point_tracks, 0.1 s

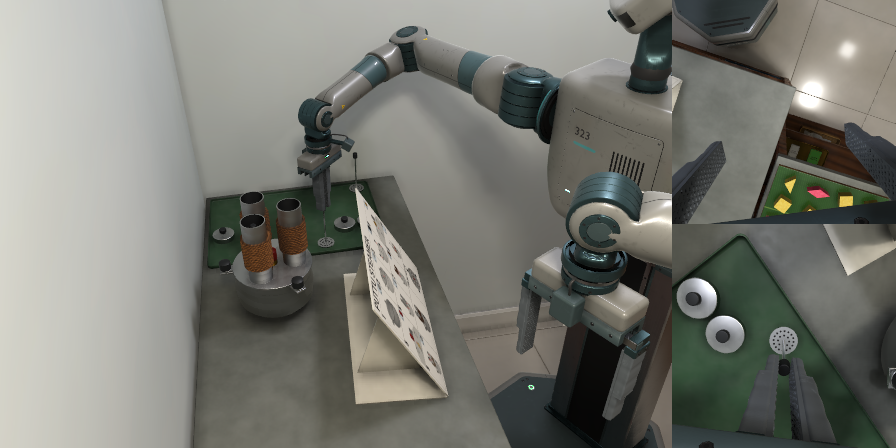R -34 -54 1662, 5 82 57, -58 49 -65, 12. L 305 198 820, 6 81 58, 57 45 -69, 128. Base. Camera 1050, -5 -81 -58
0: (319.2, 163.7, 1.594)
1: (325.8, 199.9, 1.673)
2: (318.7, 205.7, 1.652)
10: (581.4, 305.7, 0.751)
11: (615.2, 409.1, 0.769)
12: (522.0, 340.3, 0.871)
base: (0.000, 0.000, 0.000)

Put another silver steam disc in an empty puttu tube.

0: (318.6, 157.4, 1.583)
1: (323.9, 195.2, 1.658)
2: (319.5, 198.7, 1.645)
10: (581.3, 305.8, 0.751)
11: (615.1, 409.3, 0.769)
12: (521.9, 340.5, 0.871)
